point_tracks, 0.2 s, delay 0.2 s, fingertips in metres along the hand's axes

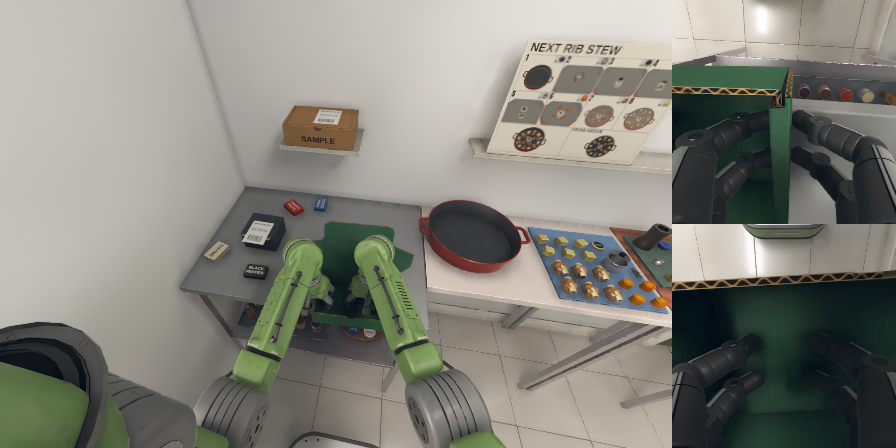R 88 242 788, -1 69 72, -99 -12 10, 36, tips 18 -26 147, 18 26 147, -18 26 146, -18 -26 147. L -55 231 790, 8 62 78, -99 -6 15, 11, tips 18 13 144, 18 -14 142, -18 -13 142, -18 13 145. Base. Camera 752, 0 -69 -72
0: (368.1, 282.6, 0.701)
1: (373.6, 305.0, 0.785)
2: (354.9, 302.2, 0.791)
3 thumb: (0.018, -0.026, 0.147)
4 index: (0.018, 0.026, 0.147)
5 middle: (-0.018, 0.026, 0.146)
6 ring: (-0.018, -0.026, 0.147)
10: (310.5, 281.9, 0.697)
11: (311.7, 299.3, 0.793)
12: (321.7, 300.3, 0.788)
13 thumb: (0.018, 0.013, 0.144)
14 index: (0.018, -0.014, 0.142)
15 middle: (-0.018, -0.013, 0.142)
16 ring: (-0.018, 0.013, 0.145)
base: (0.000, 0.000, 0.000)

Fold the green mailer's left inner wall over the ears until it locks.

0: (367.9, 286.6, 0.711)
1: (376.7, 309.1, 0.793)
2: (351.9, 305.3, 0.801)
3 thumb: (0.018, -0.028, 0.147)
4 index: (0.018, 0.044, 0.150)
5 middle: (-0.018, 0.026, 0.147)
6 ring: (-0.018, -0.032, 0.148)
10: (311.0, 281.1, 0.698)
11: (308.1, 298.1, 0.796)
12: (326.4, 300.1, 0.787)
13 thumb: (0.018, 0.027, 0.146)
14 index: (0.018, -0.025, 0.146)
15 middle: (-0.018, -0.025, 0.146)
16 ring: (-0.018, 0.027, 0.146)
